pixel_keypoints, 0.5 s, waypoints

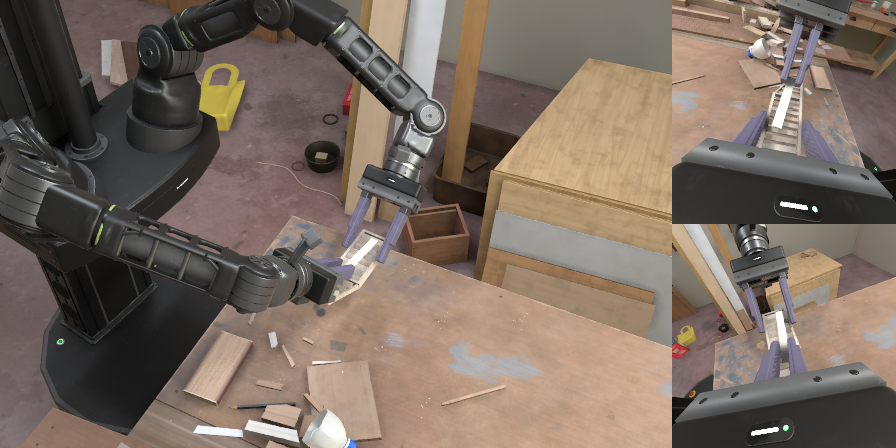R 9 77 1412, 50 -4 87, 80 41 -44, 15. L 52 45 1482, -41 91 -6, -85 -36 38, 59. Camera 1197, -3 -69 -72

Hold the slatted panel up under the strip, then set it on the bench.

R469583512495565512517582510 L555446500511524499546547501
